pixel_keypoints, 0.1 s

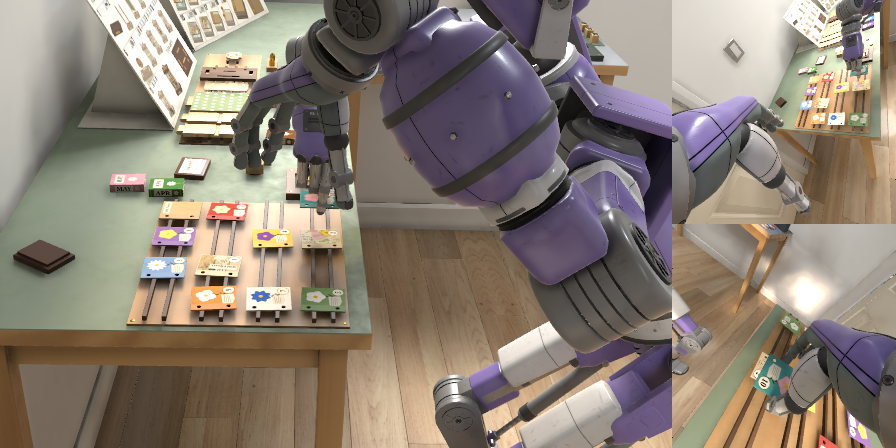R -25 -43 1312, -5 88 47, 5 48 -88, 35, tips 15 12 125, 15 80 125, 6 44 70, -10 41 62. L -33 -48 799, -4 86 50, 68 39 -62, 96, tips 15 12 123, 21 -106 124, 4 -106 125, -13 -107 122. Base. Camera 676, 4 -87 -49

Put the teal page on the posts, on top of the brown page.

R483331536481427529482442540t500505499i500496500m500500499r500500498 L468244500506458500427394500 B500500500
